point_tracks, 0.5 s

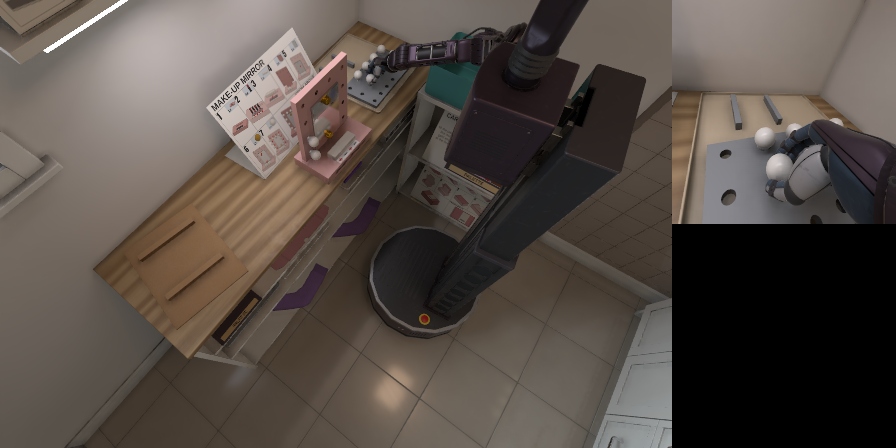R 135 -565 1338, -38 47 80, -18 -88 43, 27, tips 13 19 104, 20 59 105, 5 58 105, -9 34 53, -18 33 48. Base. Camera 1817, -4 -43 -90
0: (385.0, 50.8, 1.242)
1: (371.1, 81.8, 1.328)
2: (368.4, 73.3, 1.348)
3: (0.013, 0.019, 0.104)
4: (0.020, 0.059, 0.105)
5: (0.005, 0.058, 0.105)
6: (-0.009, 0.034, 0.053)
7: (-0.018, 0.033, 0.048)
base: (0.000, 0.000, 0.000)

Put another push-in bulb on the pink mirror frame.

0: (385.7, 46.9, 1.228)
1: (371.1, 77.1, 1.317)
2: (369.3, 71.3, 1.331)
3: (0.015, 0.040, 0.098)
4: (0.019, 0.048, 0.102)
5: (0.005, 0.048, 0.102)
6: (-0.008, 0.034, 0.049)
7: (-0.017, 0.033, 0.044)
